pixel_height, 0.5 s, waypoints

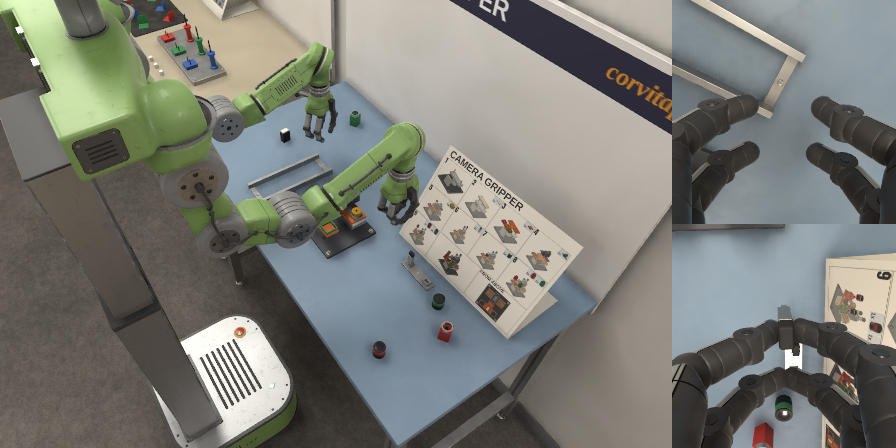R 147 1004 870, 2 100 0, 84 -2 54, 3, tips 18 -8 146, 18 11 147, -18 5 145, -18 -4 145. L -58 1035 1241, 0 100 0, 50 0 86, 34, tips 18 25 146, 18 -25 146, -18 -25 146, -18 24 146. Base. Camera 1174, -1 77 64, 100 1 0

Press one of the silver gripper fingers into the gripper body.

R367179208501500500497t500525485i500462475m500467477r500533477 L320131140500500500501t500500500i500500500m500500499r500500499 B500500500
